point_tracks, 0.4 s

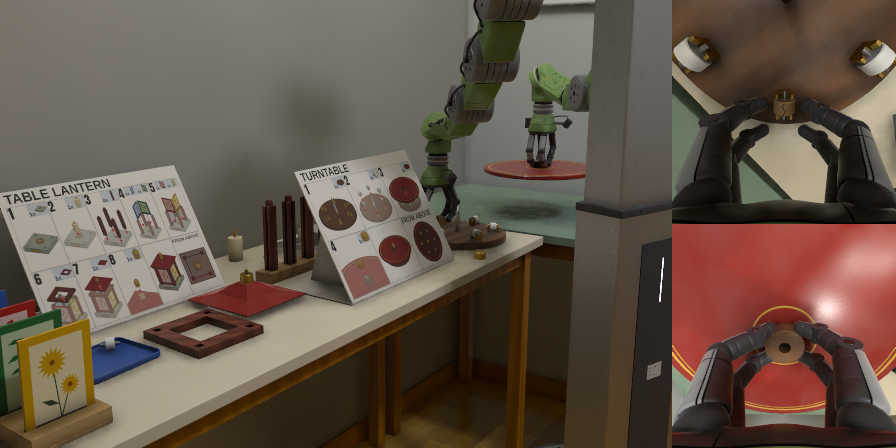R 626 -188 2311, 2 97 23, -60 19 -78, 17, tips 19 -15 145, 18 18 145, -18 20 145, -18 -18 145. L 291 -21 2169, 2 97 22, -93 10 -35, 35, tips 18 26 147, 18 -25 147, -18 -26 147, -18 26 147. Base. Camera 514, -2 -97 -22
0: (541.6, 122.1, 2.284)
1: (542.2, 160.8, 2.326)
2: (537.5, 162.4, 2.297)
3: (0.019, -0.015, 0.145)
4: (0.018, 0.018, 0.145)
5: (-0.018, 0.020, 0.145)
6: (-0.018, -0.018, 0.145)
10: (436.7, 174.4, 2.142)
11: (427.8, 216.7, 2.159)
12: (444.8, 214.9, 2.179)
13: (0.018, 0.026, 0.147)
14: (0.018, -0.025, 0.147)
15: (-0.018, -0.026, 0.147)
16: (-0.018, 0.026, 0.147)
base: (0.000, 0.000, 0.000)

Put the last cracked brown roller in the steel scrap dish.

0: (541.5, 121.4, 2.283)
1: (541.2, 160.4, 2.319)
2: (538.5, 161.3, 2.302)
3: (0.016, 0.015, 0.127)
4: (0.026, -0.025, 0.119)
5: (-0.011, -0.027, 0.110)
6: (-0.010, 0.026, 0.115)
10: (436.7, 174.3, 2.142)
11: (432.5, 216.1, 2.164)
12: (440.2, 215.3, 2.173)
13: (0.018, 0.014, 0.146)
14: (0.018, -0.013, 0.146)
15: (-0.018, -0.014, 0.146)
16: (-0.018, 0.014, 0.146)
